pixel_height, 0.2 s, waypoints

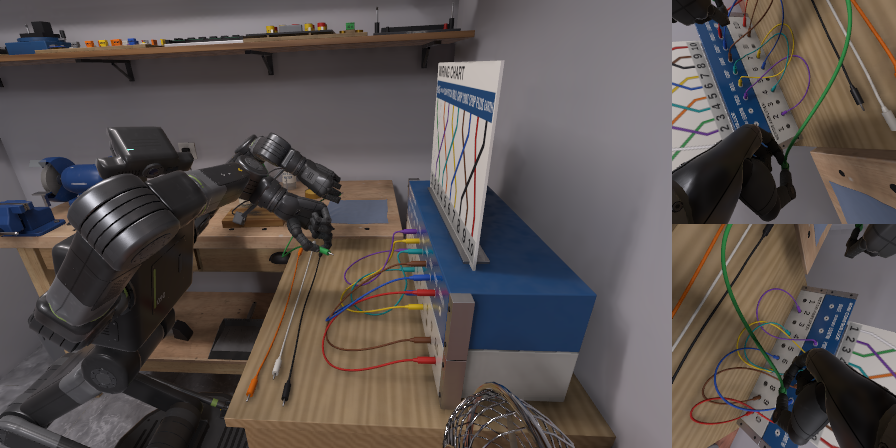R -40 351 649, 48 56 -67, 66 27 70, 1, tips 18 35 107, 20 56 109, 7 45 63, -10 43 55, -22 42 51. L -14 347 981, 56 57 61, -58 -26 78, 1, tips 18 -35 106, 19 -57 108, 6 -45 62, -10 -43 55, -22 -42 50. Base. Camera 513, -2 41 91, 100 4 0

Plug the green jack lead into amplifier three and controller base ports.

R335243157499479501499t502517490i502484489m500500500r500500500l500500500 L342193170502514501499t501490494i502510494m500501501r499500500l500500501 B500500500
